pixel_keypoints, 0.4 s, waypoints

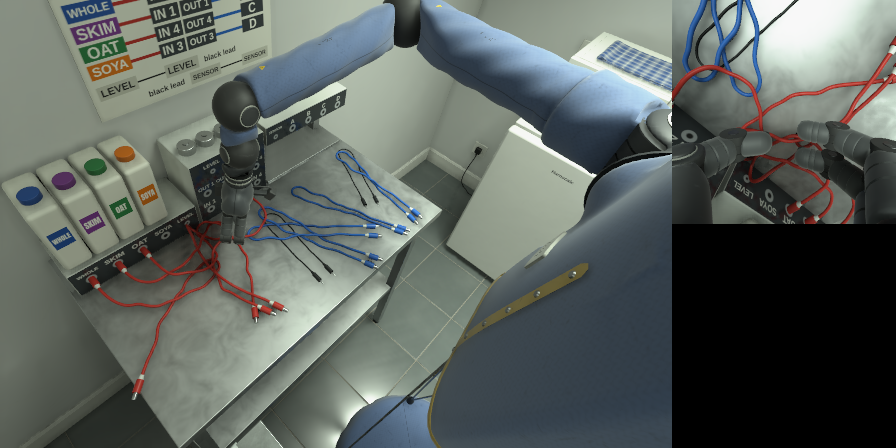R -254 11 978, -23 61 76, 2 78 -62, 24, tips 0 -24 159, 15 22 160, -15 22 160. Base. Camera 898, 10 -63 -77

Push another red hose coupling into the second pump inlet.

R373502400375544403379561411t500499500i500500500m500501500
